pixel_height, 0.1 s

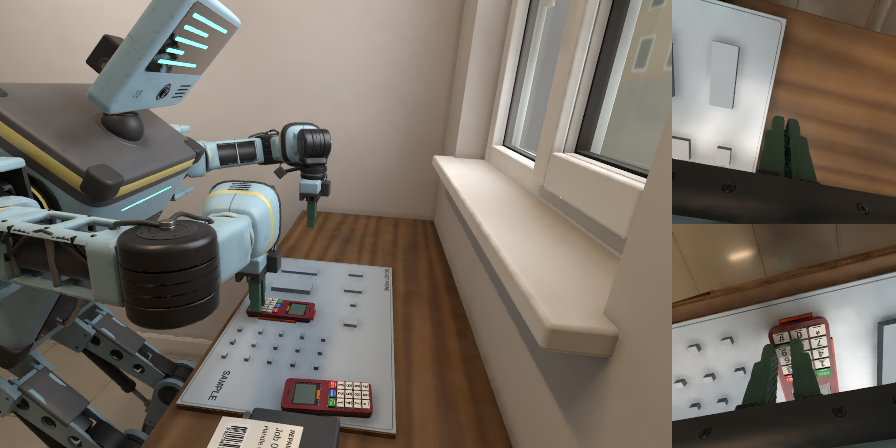R -139 419 675, 0 100 -1, 12 1 99, 14. L -49 346 963, 0 100 0, 12 0 99, 3. Base. Camera 460, 2 34 94, 100 -4 0

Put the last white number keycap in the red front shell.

R257302039500500500514 L311221114500500500504 B500500500
